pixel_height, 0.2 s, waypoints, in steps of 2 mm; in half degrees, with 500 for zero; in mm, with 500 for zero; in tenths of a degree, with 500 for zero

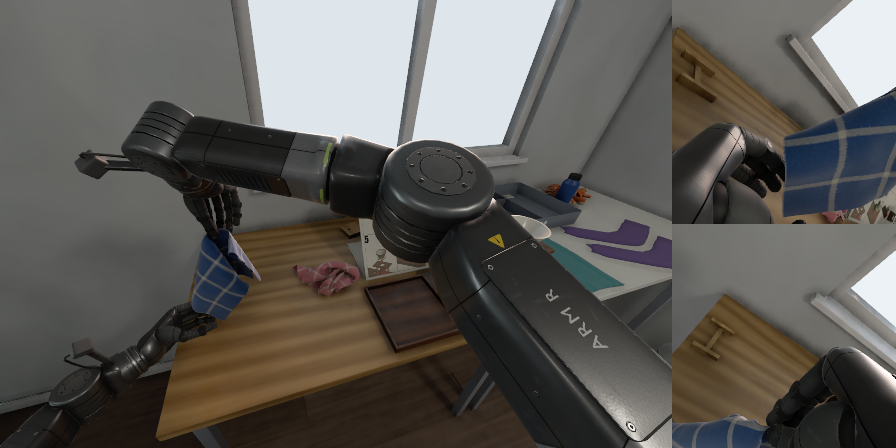R -234 283 402, 1 100 0, -21 0 98, 0, tips 14 40 124, 21 51 126, 5 50 125, -12 47 122, -28 49 110. L -274 491 356, 96 4 29, 29 -1 -96, 34, tips 15 -23 124, 21 -71 126, 4 -72 125, -12 -72 122, -27 -74 109. Base. Camera 1353, 1 55 83, 100 -1 0

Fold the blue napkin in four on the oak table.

R213228536t504529486i499482492m501492495r500500500l500500500 L219314431500501500501t500500500i500500500m500500500r500500500l500500500 B500500500
